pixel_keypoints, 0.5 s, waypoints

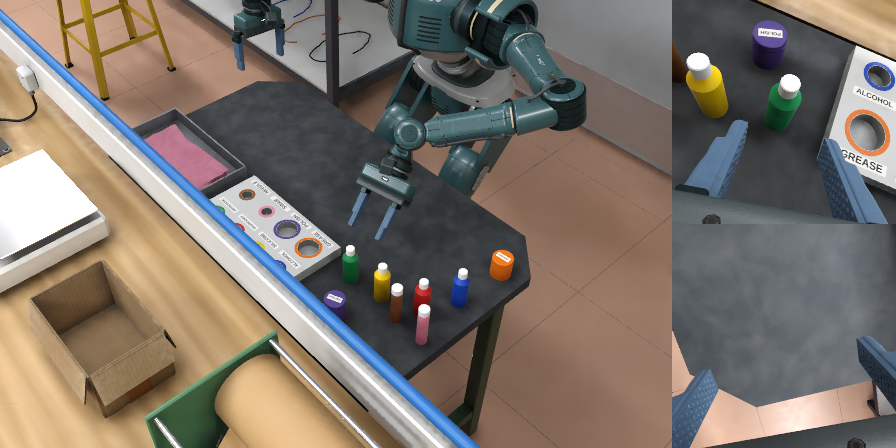R -187 -414 1904, 1 79 62, -76 41 -51, 110. L 63 8 1562, -42 90 12, -79 -43 44, 57. Base. Camera 1212, -1 -71 -71

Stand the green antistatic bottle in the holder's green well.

R421182500 L538481503498546502527572502 B500500500
